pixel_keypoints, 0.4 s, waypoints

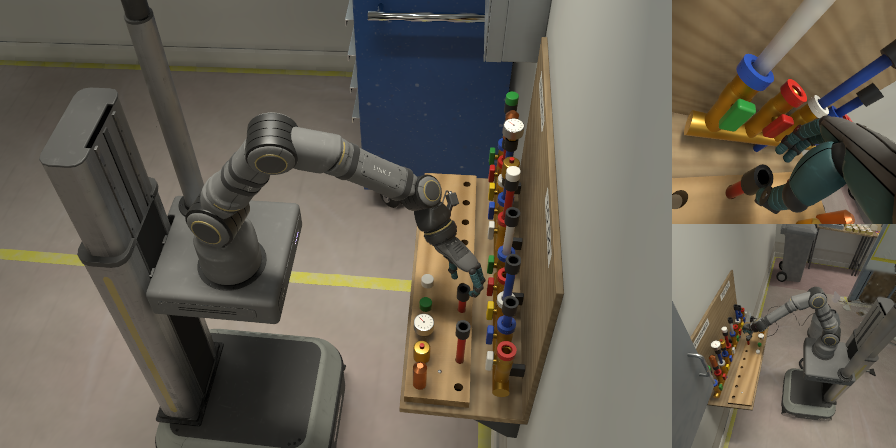R 259 117 1496, 11 69 72, 63 51 -59, 41, tips 13 13 105, 20 66 105, 5 66 105. Base. Camera 1348, -7 -65 -76

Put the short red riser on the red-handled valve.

R626533508616580507636603509t500500500i500499500m500499501 B500500500
